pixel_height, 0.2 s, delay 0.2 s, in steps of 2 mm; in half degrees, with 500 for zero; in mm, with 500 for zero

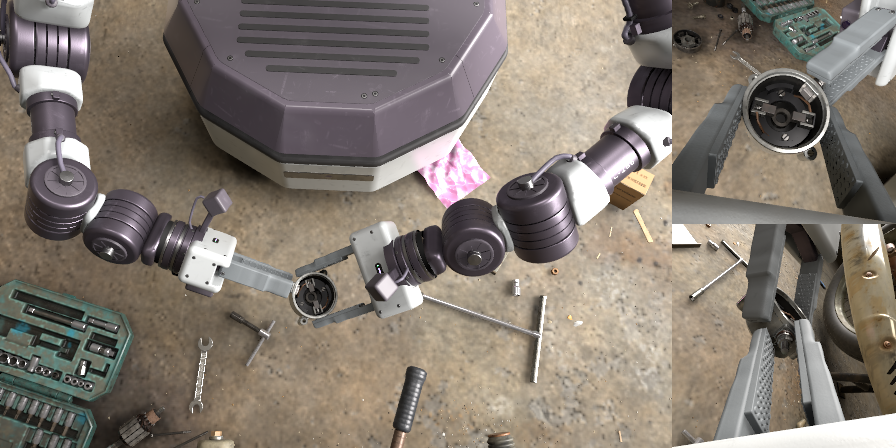R -56 737 148, 92 26 -28, 9 -86 -51, 19. L -33 750 137, -85 47 -23, -34 -15 93, 59. Camera 943, 0 95 30, 100 0 0

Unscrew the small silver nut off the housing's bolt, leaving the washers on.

R291286103500500500500 L309296097500500500491
